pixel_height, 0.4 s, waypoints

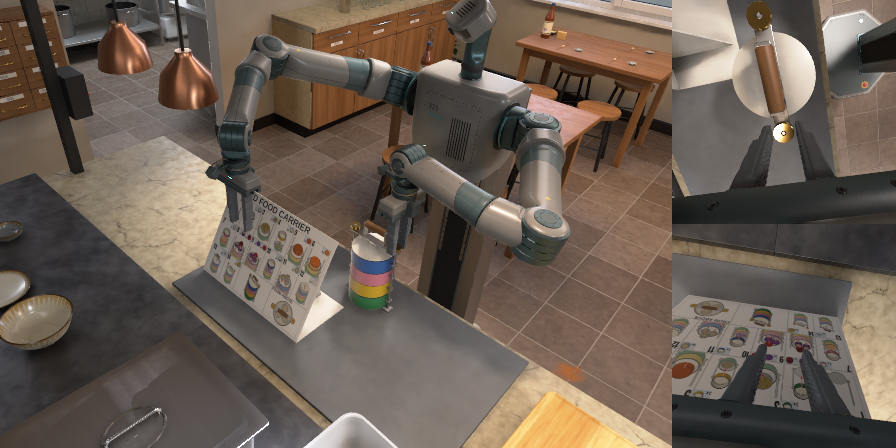R -225 852 1166, 0 100 0, -73 0 68, 49. L 198 856 1084, 0 100 0, 72 0 69, 33. Base. Camera 1102, 3 59 81, 100 -4 0

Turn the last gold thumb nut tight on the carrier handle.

R240221250 L396246246500379500500 B500500500
